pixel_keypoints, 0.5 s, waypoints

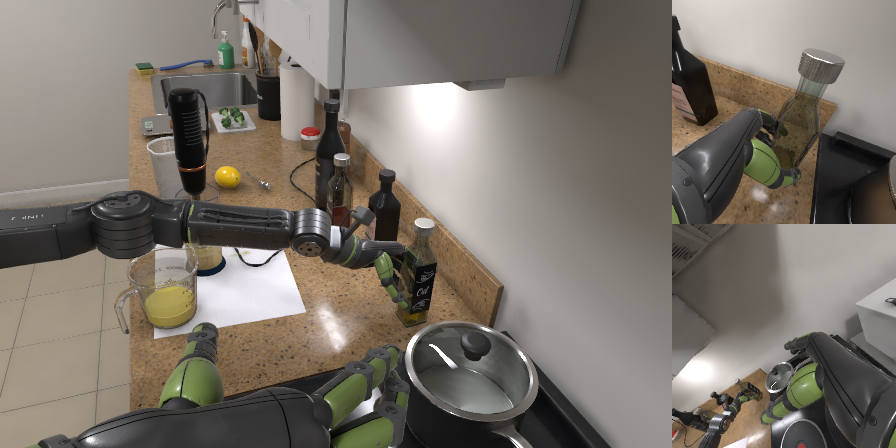R -26 80 307, 17 -20 97, 98 13 -14, 96, tips 15 -12 123, 21 106 124, 4 106 125, -13 107 122, -28 104 102. L 140 122 888, 59 81 2, -56 42 -71, 57, tips 15 -12 125, 21 -81 126, 4 -85 125, -12 -75 122, -28 -72 109. Camera 624, 3 -85 -52

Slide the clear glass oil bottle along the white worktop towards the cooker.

R380880500369668500550714500 L538519500568616502585585498t500498500i500506500m500500499r500499500l500502500
